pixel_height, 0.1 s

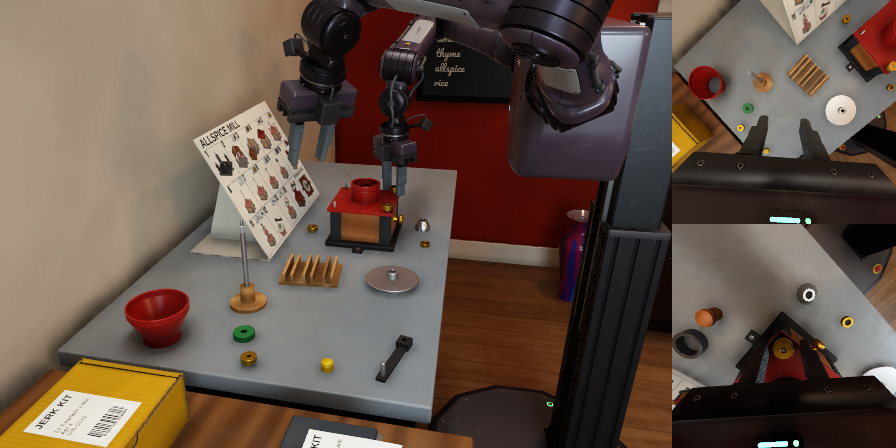R 134 448 1245, 1 100 0, 54 -1 -84, 40. L -48 251 861, -20 95 24, 86 5 51, 40. Base. Camera 553, 0 40 92, 100 1 0

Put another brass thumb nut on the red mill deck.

R393183115500500500504 L307153303 B500500500
